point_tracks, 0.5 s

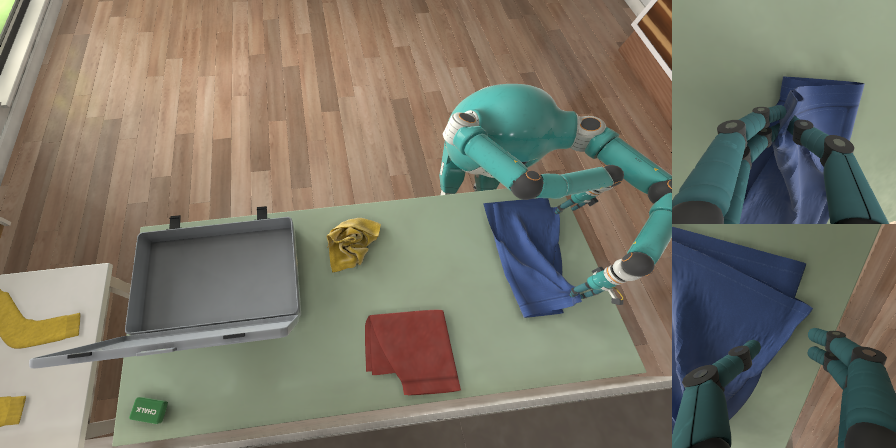R 908 -61 1332, 0 42 91, 93 -33 16, 52, tips 0 -35 145, 12 34 147, -12 35 147. L 844 247 1188, -20 54 81, -97 2 -26, 0, tips 0 8 146, 12 -6 147, -12 -4 147. Base. Camera 1269, 0 -42 -91
0: (585.5, 192.2, 1.223)
1: (557.3, 210.4, 1.326)
2: (572.4, 204.4, 1.338)
3: (0.000, -0.035, 0.145)
4: (0.012, 0.034, 0.147)
5: (-0.012, 0.035, 0.147)
10: (603.8, 279.1, 1.090)
11: (572.6, 293.3, 1.185)
12: (577.0, 292.9, 1.190)
13: (0.000, 0.008, 0.146)
14: (0.012, -0.006, 0.147)
15: (-0.012, -0.004, 0.147)
base: (0.000, 0.000, 0.000)

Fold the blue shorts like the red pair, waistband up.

0: (586.4, 190.7, 1.251)
1: (558.0, 206.9, 1.358)
2: (574.7, 204.6, 1.362)
5: (-0.012, 0.034, 0.147)
10: (603.3, 279.5, 1.097)
11: (571.9, 293.9, 1.191)
12: (576.3, 293.5, 1.196)
13: (0.000, -0.022, 0.127)
14: (0.012, 0.017, 0.134)
15: (-0.012, 0.019, 0.133)
